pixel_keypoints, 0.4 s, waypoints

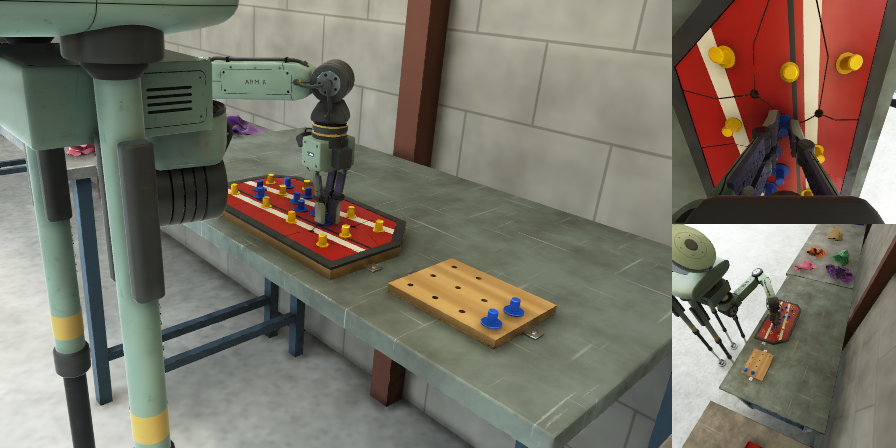R -20 -21 1127, -6 92 38, -76 20 -62, 11. Base. Camera 446, 6 -93 -37

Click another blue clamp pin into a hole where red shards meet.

R492390500497479503479486497 B501500500
